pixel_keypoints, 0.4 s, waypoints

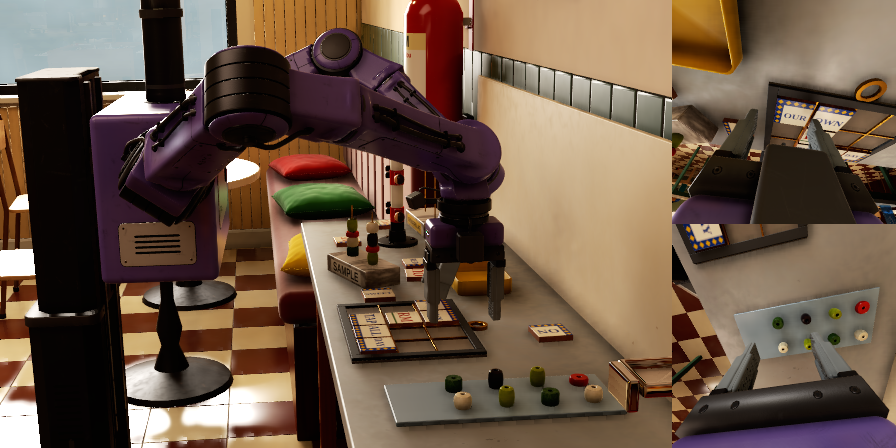R 170 115 1304, 2 97 23, 100 -4 7, 72. L 170 104 1685, -32 93 18, 8 22 -97, 72. Base. Camera 1296, -2 -97 -23

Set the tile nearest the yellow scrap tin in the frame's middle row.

R626495501592628501659624501 L607455591588552595583534590 B500500500
